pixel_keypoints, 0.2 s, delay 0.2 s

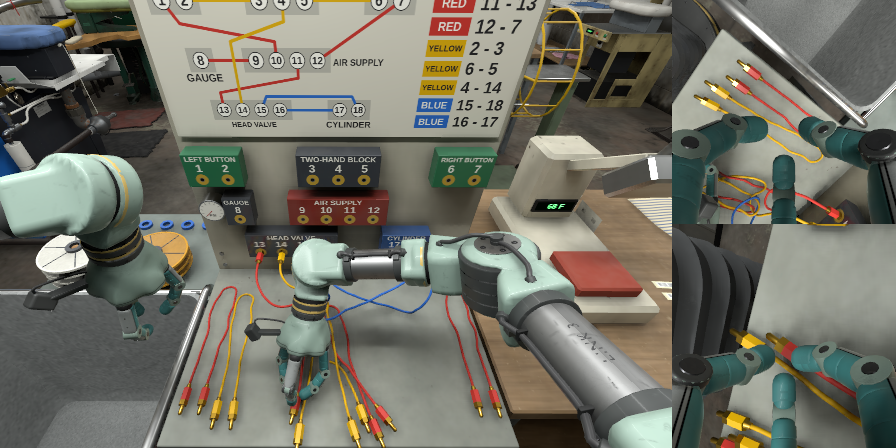R -72 302 589, -16 98 12, 22 -9 97, 15, tips 0 -16 145, 13 8 144, -13 7 145. L -286 138 503, -13 72 68, -93 -33 17, 27, tips 0 21 147, 19 -11 146, -19 -11 147. Base. Head 0 40. Camera 1531, 0 -76 -65

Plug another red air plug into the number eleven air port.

R471669523455772512463753523t500497502i504502502m496502502 L290559500300624501328643500i500500500m500500500 B500500500
